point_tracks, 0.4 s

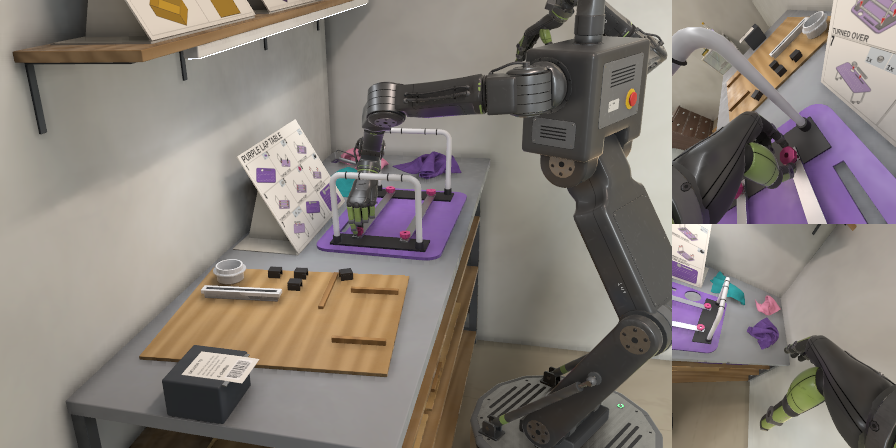R 598 -489 2077, 5 93 36, -69 -22 68, 96, tips 15 -12 123, 21 106 124, 4 106 125, -13 107 122, -28 104 102. L 59 10 1886, 5 93 37, 32 -36 88, 14, tips 14 -27 124, 16 -66 125, 7 -45 69, -10 -42 62, -21 -40 56. Base. Camera 742, -5 -93 -36
0: (537.0, 17.8, 2.034)
1: (552.6, 60.7, 2.037)
2: (518.0, 58.3, 2.116)
3: (0.015, -0.012, 0.123)
4: (0.021, 0.106, 0.124)
5: (0.004, 0.106, 0.125)
6: (-0.013, 0.107, 0.122)
7: (-0.028, 0.104, 0.102)
10: (355.2, 184.8, 1.842)
11: (358.6, 224.5, 1.901)
12: (354.9, 229.0, 1.871)
13: (0.014, -0.027, 0.124)
14: (0.016, -0.066, 0.125)
15: (0.007, -0.045, 0.069)
16: (-0.010, -0.042, 0.062)
17: (-0.021, -0.040, 0.056)
base: (0.000, 0.000, 0.000)

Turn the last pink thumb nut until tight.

0: (537.0, 17.8, 2.034)
1: (552.6, 60.7, 2.037)
2: (518.0, 58.3, 2.117)
10: (355.3, 184.8, 1.842)
11: (357.9, 225.4, 1.894)
12: (355.8, 228.1, 1.877)
13: (0.010, -0.043, 0.121)
14: (0.021, -0.050, 0.121)
15: (0.007, -0.045, 0.068)
16: (-0.010, -0.041, 0.061)
17: (-0.021, -0.040, 0.055)
